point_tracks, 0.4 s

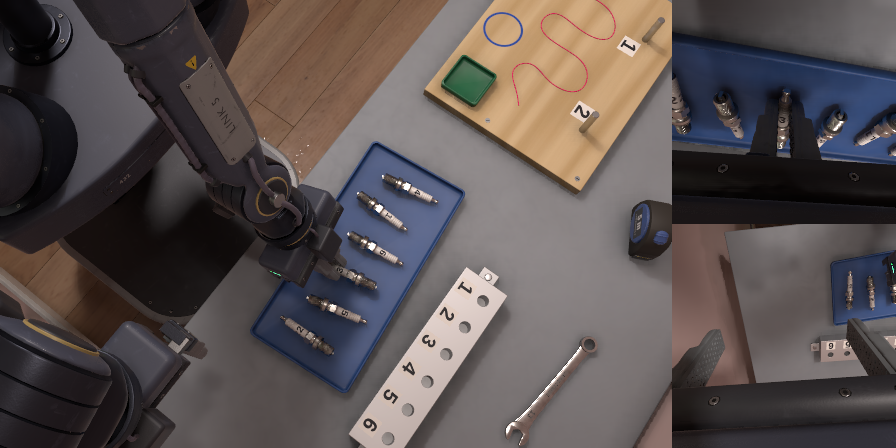R -160 154 543, 0 28 96, 60 -77 22, 110. L -4 55 845, 39 44 81, 44 -86 25, 9. Camera 849, 0 -28 -96
0: (95.3, 403.8, 0.428)
1: (94.6, 469.7, 0.529)
2: (196.2, 342.2, 0.558)
10: (291.7, 225.4, 0.748)
11: (337.2, 255.1, 0.849)
12: (327.4, 274.6, 0.842)

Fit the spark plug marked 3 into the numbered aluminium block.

0: (95.9, 402.8, 0.428)
1: (95.0, 469.2, 0.529)
2: (196.7, 341.7, 0.558)
10: (308.1, 225.7, 0.710)
11: (338.1, 260.6, 0.817)
12: (332.6, 274.8, 0.810)
